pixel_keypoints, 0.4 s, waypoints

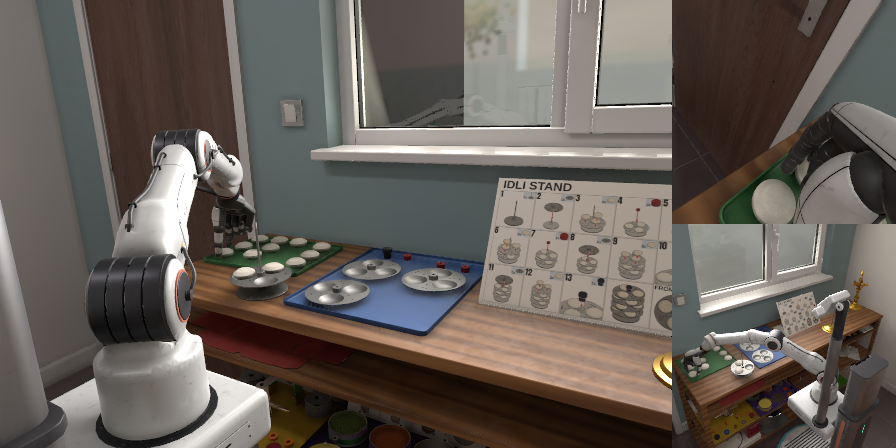R -347 66 1594, -15 95 27, 12 -26 96, 43, tips 22 22 177, 22 111 178, 9 62 105, -14 57 94, -30 55 84. Base. Camera 1312, -6 -97 -25

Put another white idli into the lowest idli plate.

R392483502385542506391534500t500501500i500500500m500500499r500500500l500501500 B500500500
